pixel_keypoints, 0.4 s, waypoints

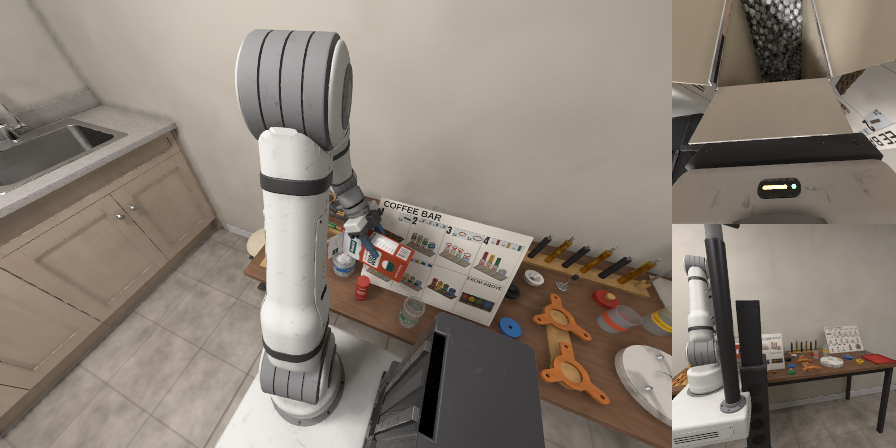R 123 63 683, 50 79 36, 55 -61 58, 51. Base. Head -66 47. Camera 757, 0 -68 -73

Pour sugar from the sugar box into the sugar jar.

R523480494537542501547521494 E500500
